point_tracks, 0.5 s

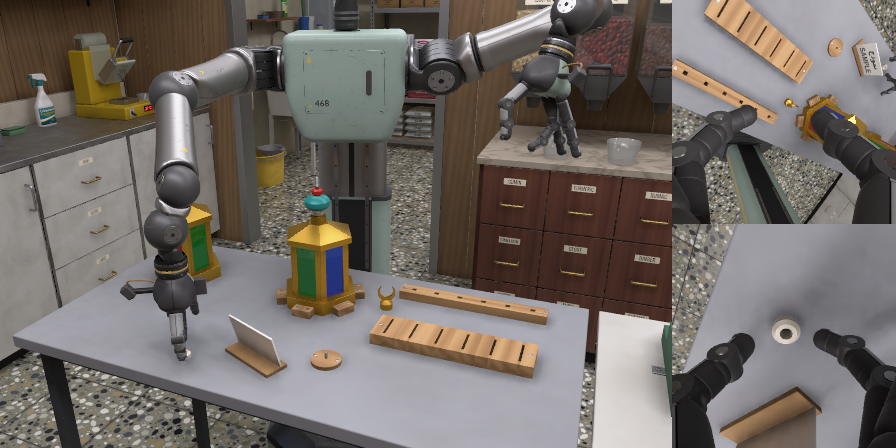R -294 227 1136, 3 93 36, -18 -35 92, 43, tips 0 -31 145, 23 99 132, 0 30 146, -23 102 129. L 335 -157 1077, -36 93 12, -91 -32 -27, 40, tips 0 30 145, 23 -103 129, 0 -28 147, -23 -102 129. Base. Camera 1489, -2 -93 -36
0: (173.3, 285.3, 1.093)
1: (180.1, 350.6, 1.107)
2: (181.9, 333.0, 1.165)
3: (0.000, -0.031, 0.145)
4: (0.023, 0.099, 0.132)
5: (0.000, 0.030, 0.146)
6: (-0.023, 0.102, 0.129)
10: (546.7, 73.0, 1.063)
11: (506.4, 130.4, 1.069)
12: (533.6, 142.2, 1.085)
13: (0.000, 0.030, 0.145)
14: (0.023, -0.103, 0.129)
15: (0.000, -0.028, 0.147)
16: (-0.023, -0.102, 0.129)
base: (0.000, 0.000, 0.000)

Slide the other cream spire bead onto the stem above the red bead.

0: (175.0, 293.8, 1.101)
1: (182.0, 356.1, 1.122)
2: (183.2, 343.0, 1.165)
3: (0.000, -0.023, 0.145)
4: (0.023, 0.102, 0.129)
5: (0.000, 0.021, 0.146)
10: (546.7, 73.0, 1.063)
11: (506.3, 130.3, 1.069)
12: (533.8, 142.2, 1.085)
14: (0.023, -0.102, 0.129)
16: (-0.023, -0.101, 0.130)
